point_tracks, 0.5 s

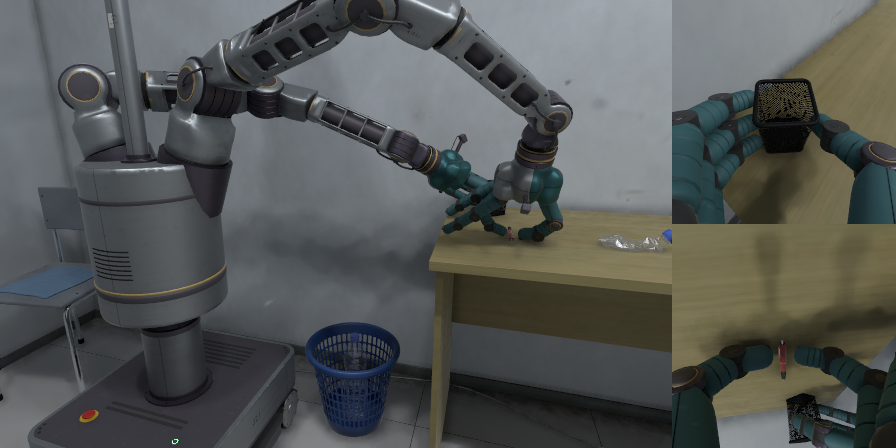R 464 30 1112, 5 76 65, -94 -19 29, 26, tips 0 -29 208, 37 161 210, 0 26 211, -37 164 206. L 486 -100 1360, 84 36 41, 34 24 -91, 71, tips 0 52 232, 37 -49 235, 0 -48 234, -37 -46 235. Camera 1106, -3 -96 -27
0: (520.9, 198.1, 1.034)
1: (519.6, 236.1, 1.105)
2: (501.0, 232.7, 1.119)
3: (0.000, -0.029, 0.208)
4: (0.037, 0.161, 0.210)
5: (0.000, 0.026, 0.211)
6: (-0.037, 0.164, 0.206)
10: (458.5, 177.4, 1.311)
11: (494.8, 194.8, 1.319)
12: (476.1, 189.8, 1.402)
13: (0.000, 0.052, 0.232)
14: (0.037, -0.049, 0.235)
15: (0.000, -0.048, 0.234)
16: (-0.037, -0.046, 0.235)

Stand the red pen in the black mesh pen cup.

0: (520.5, 201.8, 1.037)
1: (519.3, 239.5, 1.108)
2: (500.9, 236.1, 1.122)
4: (0.037, 0.165, 0.206)
5: (0.000, 0.026, 0.210)
10: (458.5, 177.3, 1.311)
11: (493.2, 194.3, 1.326)
12: (477.5, 190.2, 1.395)
13: (0.000, 0.048, 0.232)
14: (0.037, -0.045, 0.234)
15: (0.000, -0.046, 0.234)
